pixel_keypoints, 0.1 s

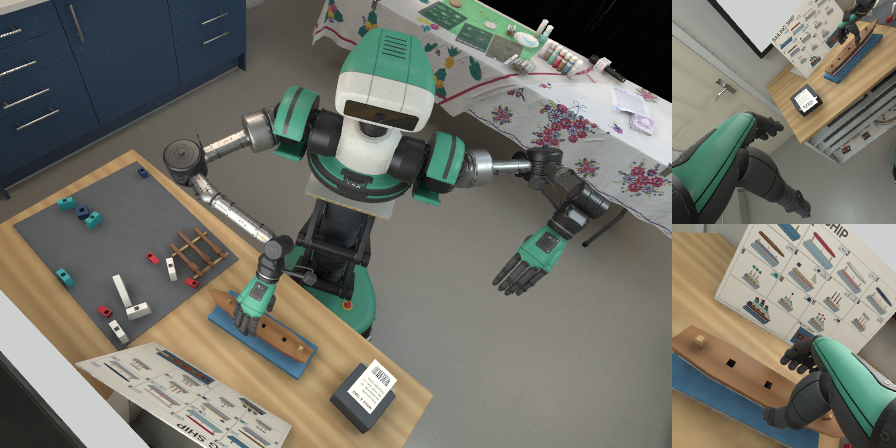R -196 249 1078, -11 61 78, -49 65 -58, 64, tips 15 7 124, 21 86 126, 4 86 126, -12 86 121, -27 88 109. L 413 105 981, -17 56 81, 69 -52 50, 96, tips 15 12 123, 21 -106 124, 4 -106 125, -13 -107 122, -28 -104 102. Base. Camera 1146, 17 -56 -81

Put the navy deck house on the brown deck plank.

R423608495433623494416658498t500500500i500500500m500500500r500500500l500500500 L701525500 B500500500
